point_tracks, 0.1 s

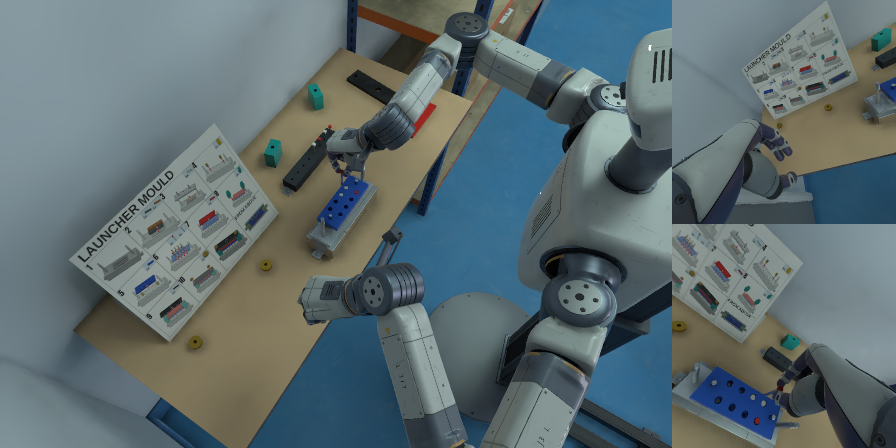R 13 -130 1092, -1 51 86, -85 -46 27, 0, tips 15 35 125, 16 56 126, 6 44 66, -10 41 59, -22 40 53. L -14 155 841, 1 52 86, 96 24 -16, 23, tips 14 -28 125, 24 -65 125, 6 -66 126, -10 -40 66, -22 -39 60. Base. Camera 1045, 0 -51 -86
0: (341.4, 135.0, 0.989)
1: (344.0, 170.7, 1.089)
2: (336.9, 167.1, 1.094)
3: (0.015, 0.035, 0.125)
4: (0.016, 0.056, 0.126)
5: (0.006, 0.044, 0.066)
6: (-0.010, 0.041, 0.059)
7: (-0.022, 0.040, 0.053)
10: (325.6, 280.2, 0.738)
11: (338.2, 309.8, 0.837)
12: (316.2, 303.6, 0.844)
13: (0.014, -0.028, 0.125)
14: (0.024, -0.065, 0.125)
15: (0.006, -0.066, 0.126)
16: (-0.010, -0.040, 0.066)
17: (-0.022, -0.039, 0.060)
base: (0.000, 0.000, 0.000)

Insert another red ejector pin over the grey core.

0: (350.9, 144.1, 0.974)
1: (353.1, 179.6, 1.074)
2: (345.8, 175.9, 1.080)
3: (0.016, 0.045, 0.122)
4: (0.018, 0.046, 0.123)
7: (-0.021, 0.040, 0.053)
10: (325.6, 280.4, 0.738)
11: (338.3, 310.1, 0.838)
12: (316.2, 303.8, 0.844)
13: (0.015, -0.027, 0.124)
15: (0.006, -0.066, 0.125)
17: (-0.021, -0.039, 0.059)
